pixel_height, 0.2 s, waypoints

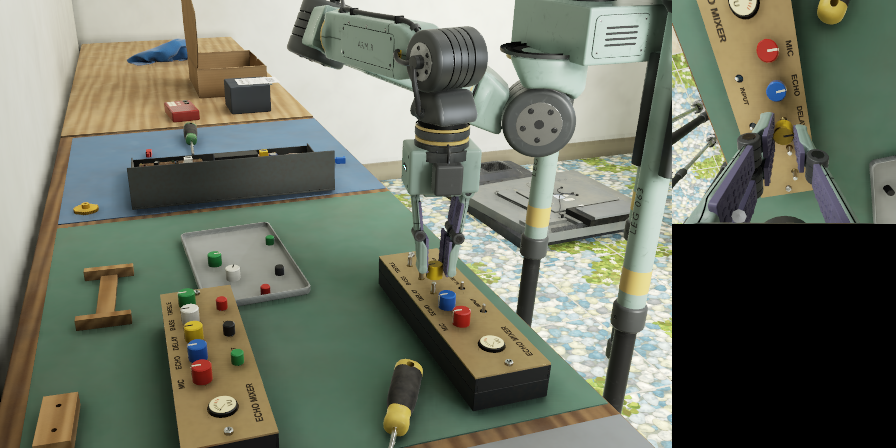R 122 389 787, 0 100 0, -100 0 -9, 19. Base. Camera 487, 0 40 92, 100 1 0

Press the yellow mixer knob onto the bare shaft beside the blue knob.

R434260092500501500481 B500500500
